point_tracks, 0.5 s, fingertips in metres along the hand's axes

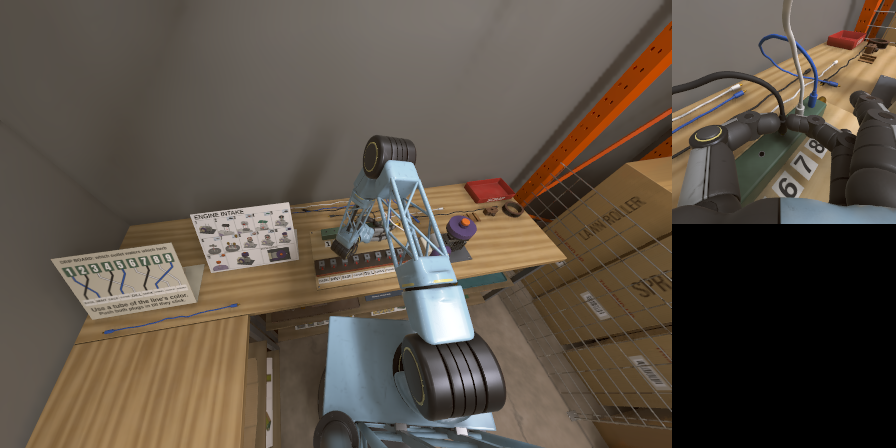R 200 -13 1156, 61 -41 67, 76 54 -36, 6, tips 0 -17 158, 30 94 177, 0 12 161, -30 94 176. Base. Head 3 53. Camera 1005, 0 -60 -80
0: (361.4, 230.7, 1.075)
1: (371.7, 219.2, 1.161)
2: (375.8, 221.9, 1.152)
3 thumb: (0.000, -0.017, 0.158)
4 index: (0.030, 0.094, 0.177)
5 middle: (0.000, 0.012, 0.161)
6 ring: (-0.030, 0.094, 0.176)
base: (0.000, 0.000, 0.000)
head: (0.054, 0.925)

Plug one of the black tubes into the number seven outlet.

0: (361.2, 231.8, 1.083)
1: (371.9, 220.6, 1.167)
2: (375.1, 222.7, 1.160)
3 thumb: (0.000, -0.008, 0.152)
5 middle: (0.000, -0.004, 0.151)
